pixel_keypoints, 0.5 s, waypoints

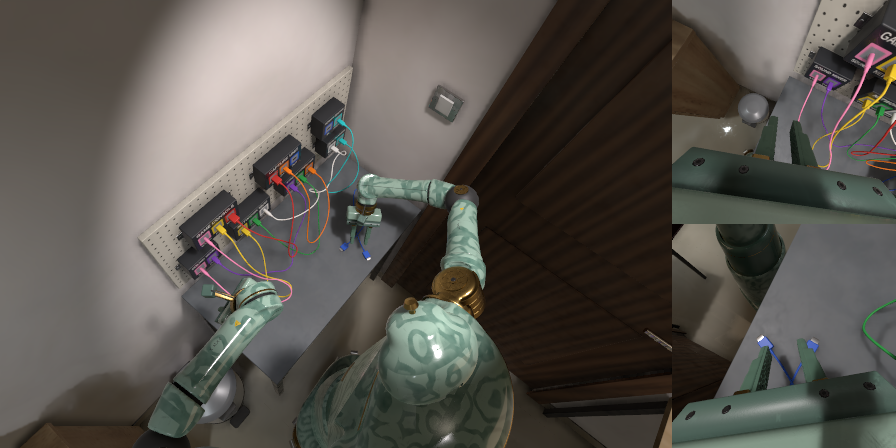R 79 56 1367, -13 84 53, -99 -9 -9, 37. L -260 193 944, -54 18 82, 44 -78 45, 19. Base. Camera 2103, 11 -45 -89

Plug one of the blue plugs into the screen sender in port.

R526483495535522503521530495 L408618500 B500500500
